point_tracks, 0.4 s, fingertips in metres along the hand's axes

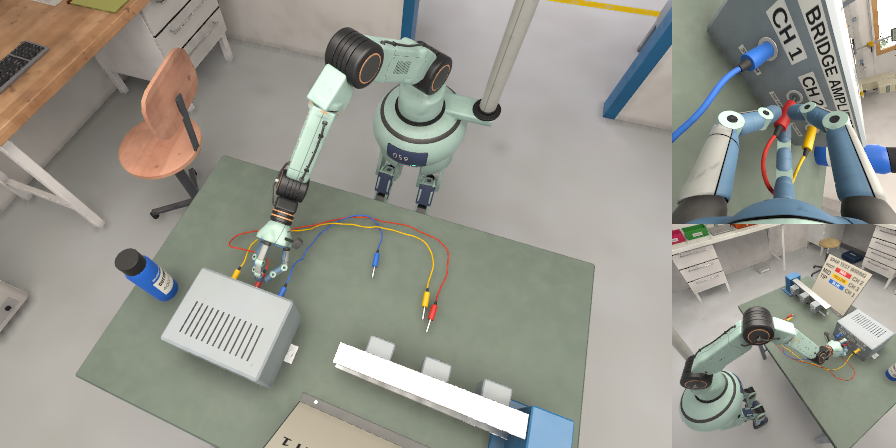R -193 138 1009, -32 95 -3, -90 -31 -29, 11, tips 0 -12 145, 12 7 145, -13 8 145. Base. Camera 1005, -7 -49 -87
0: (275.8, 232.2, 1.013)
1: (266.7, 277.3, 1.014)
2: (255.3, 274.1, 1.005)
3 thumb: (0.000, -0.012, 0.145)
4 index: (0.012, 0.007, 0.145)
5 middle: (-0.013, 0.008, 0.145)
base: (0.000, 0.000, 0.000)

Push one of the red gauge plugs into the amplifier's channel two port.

0: (271.6, 241.1, 1.003)
1: (260.6, 286.2, 1.003)
2: (253.1, 284.2, 0.997)
3 thumb: (0.000, 0.002, 0.137)
4 index: (-0.007, -0.005, 0.132)
5 middle: (0.007, -0.004, 0.132)
